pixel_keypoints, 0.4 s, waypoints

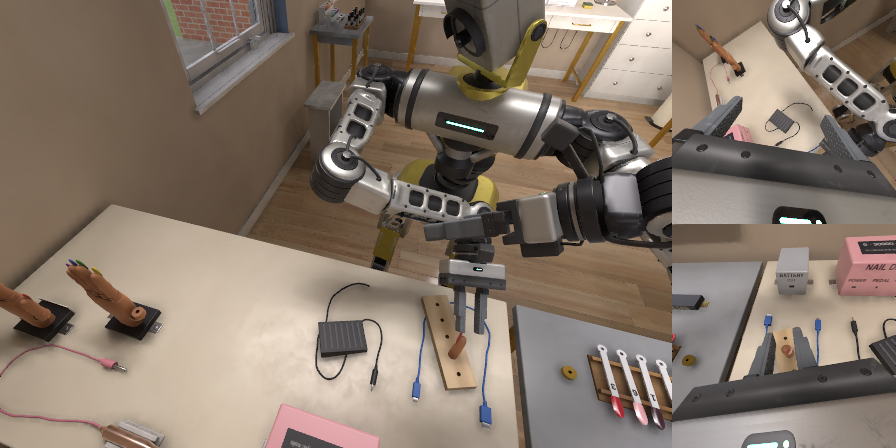R 252 193 572, -10 98 -16, -99 -11 -6, 25. L 164 3 417, -68 13 72, 71 -11 70, 110. Base. Camera 1471, 1 -67 -74

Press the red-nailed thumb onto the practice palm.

R622588579 B500500500
